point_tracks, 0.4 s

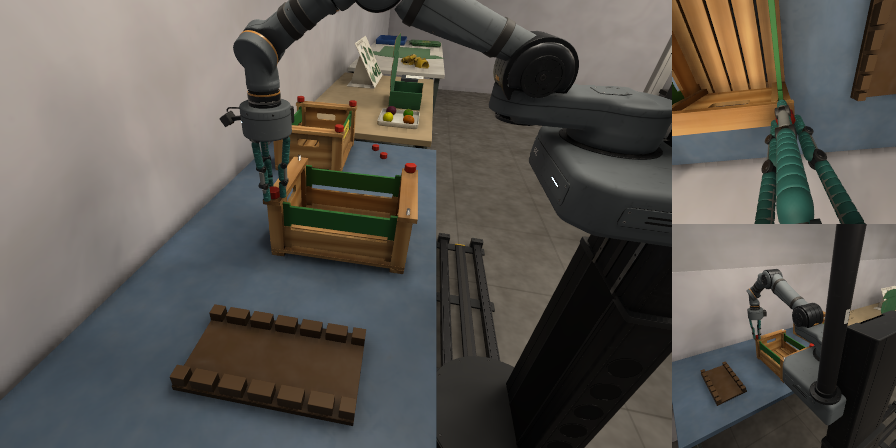R -144 -75 812, -2 82 57, 46 52 -73, 27. Base. Camera 1361, 3 -82 -56
0: (267.6, 140.4, 0.744)
1: (269.0, 185.7, 0.829)
2: (275.7, 195.0, 0.795)
base: (0.000, 0.000, 0.000)

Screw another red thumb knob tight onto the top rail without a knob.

0: (266.7, 140.7, 0.742)
1: (277.3, 183.9, 0.836)
2: (267.9, 196.9, 0.789)
